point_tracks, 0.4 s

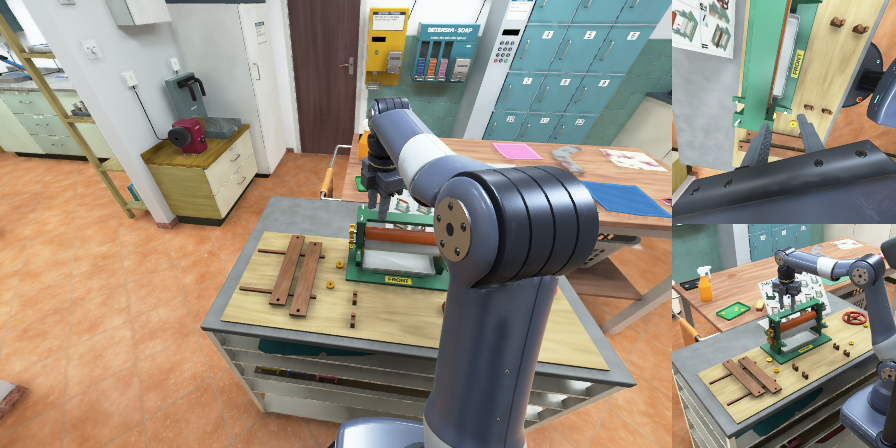R 102 -36 638, 0 75 66, 39 61 -70, 39. Base. Camera 662, 0 -75 -66
0: (381.8, 165.2, 0.559)
1: (370.4, 202.2, 0.658)
2: (382.2, 215.6, 0.617)
base: (0.000, 0.000, 0.000)

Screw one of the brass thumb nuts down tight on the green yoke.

0: (353.1, 197.0, 0.586)
1: (341.8, 230.2, 0.678)
2: (360.2, 240.1, 0.650)
